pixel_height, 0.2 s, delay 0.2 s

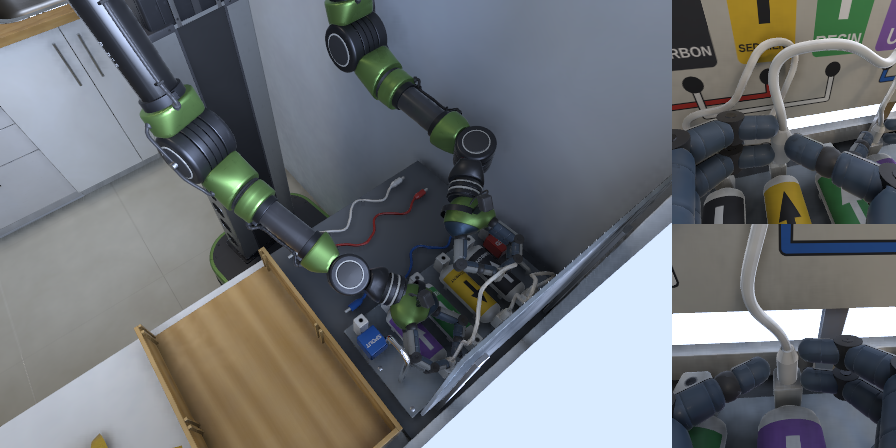R 170 725 193, 53 25 -81, -82 -9 -57, 19, tips 0 -18 129, 12 18 131, -12 18 130. L 255 646 317, 38 28 -88, -92 9 -37, 5, tips 0 9 126, 12 -12 131, -12 -13 131. Base. Camera 808, -3 83 55, 100 4 0

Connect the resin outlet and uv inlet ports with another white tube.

R437339094499499495507t500496501i500503500m500503501 L495280162499498499495t500485489i500516490m500517490 B500500500
